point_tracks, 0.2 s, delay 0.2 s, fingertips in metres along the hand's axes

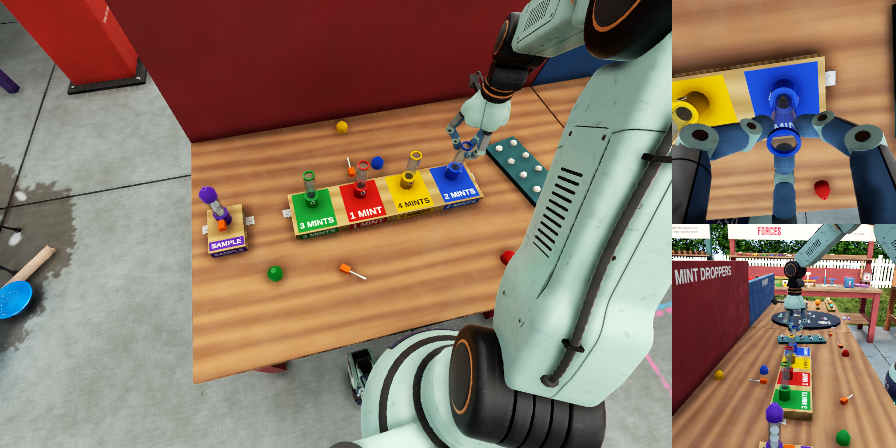R 312 -183 714, 0 47 88, 91 37 -20, 19, tips 0 -18 145, 15 9 145, -15 9 145. Base. Head -14 62. Camera 685, 0 -47 -88
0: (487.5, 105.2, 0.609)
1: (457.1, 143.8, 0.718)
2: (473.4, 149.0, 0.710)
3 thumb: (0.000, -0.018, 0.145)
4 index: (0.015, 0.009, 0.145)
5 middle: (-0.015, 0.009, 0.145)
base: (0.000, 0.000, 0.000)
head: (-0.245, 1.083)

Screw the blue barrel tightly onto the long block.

0: (488.1, 105.0, 0.607)
1: (457.8, 140.4, 0.722)
2: (473.2, 151.9, 0.705)
3 thumb: (0.000, -0.023, 0.145)
4 index: (0.019, 0.011, 0.146)
5 middle: (-0.019, 0.011, 0.146)
head: (-0.242, 1.083)
